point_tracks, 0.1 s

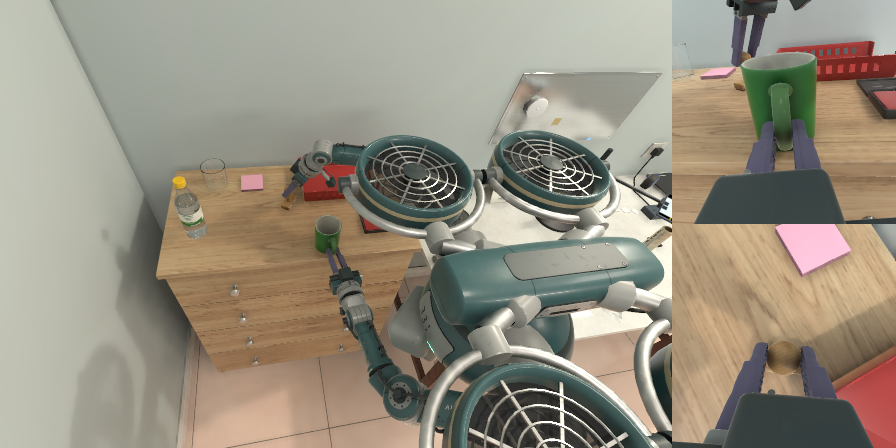R -156 -111 1122, -52 39 76, 39 -68 62, 30. L -8 83 997, -29 -64 71, 96 -16 24, 14. Camera 1800, 8 -65 -75
0: (304.1, 171.0, 1.032)
1: (284.0, 194.2, 1.107)
2: (291.2, 184.8, 1.138)
10: (344.7, 282.4, 0.912)
11: (337.7, 250.1, 1.001)
12: (326.6, 252.2, 0.993)

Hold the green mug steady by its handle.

0: (305.0, 175.0, 1.008)
1: (287.4, 194.0, 1.097)
2: (290.9, 190.5, 1.109)
10: (344.7, 282.5, 0.912)
11: (335.4, 250.5, 0.999)
12: (328.9, 251.8, 0.995)
